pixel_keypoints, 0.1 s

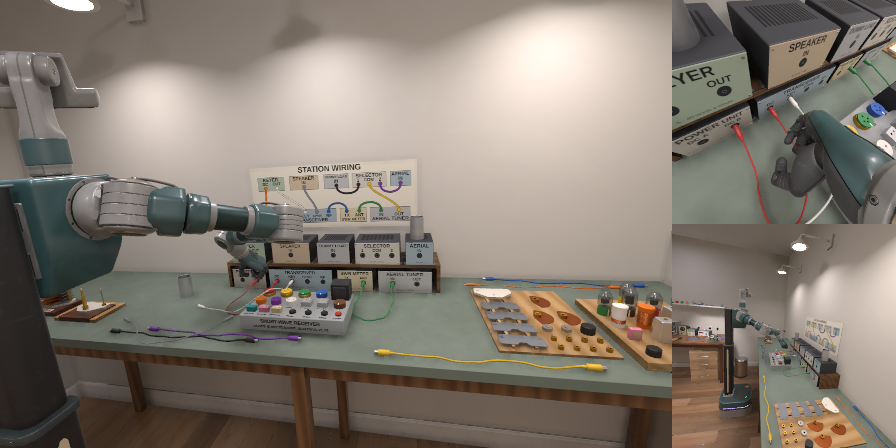R -318 204 1209, -26 84 48, 92 6 40, 12, tips 17 28 106, 17 66 107, 7 44 74, -10 40 66, -21 39 60. Base. Camera 529, -6 -98 -21

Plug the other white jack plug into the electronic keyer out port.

R406546488397585481408583491t500501500i500499500m500500499r500499500l500500500 B500500500
